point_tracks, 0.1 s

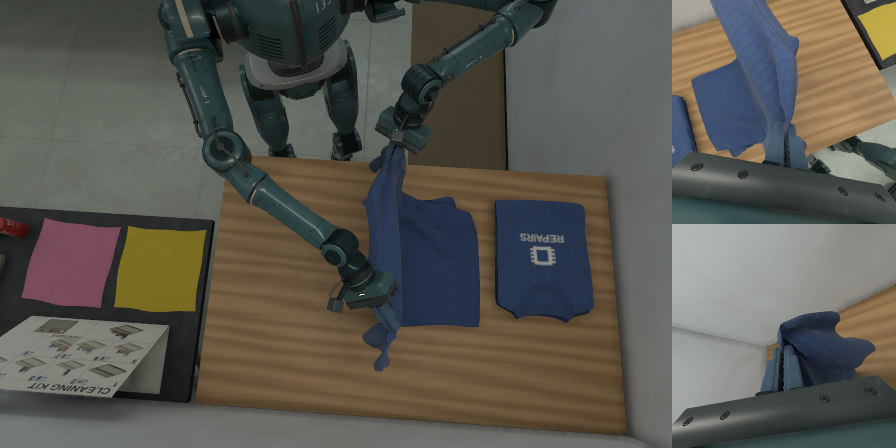R 119 215 854, 53 81 26, -71 27 65, 3. L 129 -145 948, -19 62 76, -79 -55 26, 4. Base. Camera 2018, -1 -22 -98
0: (362.0, 280.9, 0.824)
1: (395.6, 323.7, 0.847)
2: (386.8, 324.9, 0.862)
10: (405.8, 120.0, 0.856)
11: (385.3, 158.8, 0.951)
12: (393.6, 164.0, 0.945)
base: (0.000, 0.000, 0.000)

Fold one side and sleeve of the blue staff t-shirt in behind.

0: (362.0, 280.9, 0.824)
1: (395.0, 323.8, 0.848)
2: (387.4, 324.8, 0.861)
10: (405.8, 120.0, 0.856)
11: (386.0, 159.3, 0.950)
12: (393.0, 163.7, 0.945)
